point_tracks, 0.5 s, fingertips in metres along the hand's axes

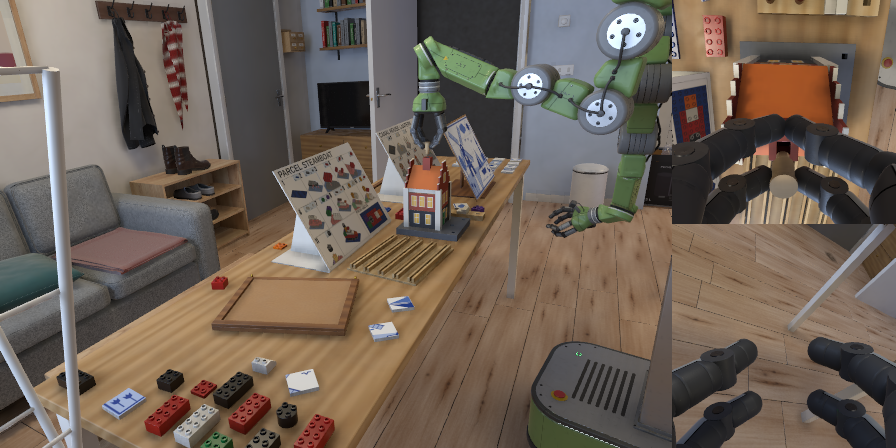R 843 0 1742, -52 18 83, 45 -77 45, 29, tips 18 -23 147, 18 22 147, -18 22 147, -18 -22 147. L 281 -244 1358, 7 94 35, 87 11 -48, 0, tips 18 7 146, 18 -7 146, -18 -13 147, -18 13 147. Base. Camera 1278, -7 -94 -34
0: (583.2, 216.8, 1.642)
1: (551.3, 227.9, 1.731)
2: (554.2, 218.0, 1.753)
3 thumb: (0.018, -0.023, 0.147)
4 index: (0.018, 0.022, 0.147)
5 middle: (-0.018, 0.022, 0.147)
6 ring: (-0.018, -0.022, 0.147)
10: (428.2, 101.3, 1.316)
11: (431.3, 142.3, 1.353)
12: (424.9, 142.1, 1.363)
13 thumb: (0.018, 0.007, 0.146)
14 index: (0.018, -0.007, 0.146)
15 middle: (-0.018, -0.013, 0.147)
16 ring: (-0.018, 0.013, 0.147)
base: (0.000, 0.000, 0.000)

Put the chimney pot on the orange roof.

0: (583.2, 216.9, 1.642)
1: (551.3, 227.9, 1.731)
2: (554.3, 218.0, 1.753)
4 index: (0.018, 0.023, 0.147)
5 middle: (-0.018, 0.023, 0.147)
6 ring: (-0.018, -0.023, 0.147)
10: (427.3, 103.0, 1.322)
11: (431.4, 143.7, 1.357)
12: (425.0, 143.7, 1.367)
13 thumb: (0.018, 0.005, 0.145)
14 index: (0.018, -0.003, 0.145)
15 middle: (-0.018, -0.006, 0.145)
16 ring: (-0.018, 0.006, 0.145)
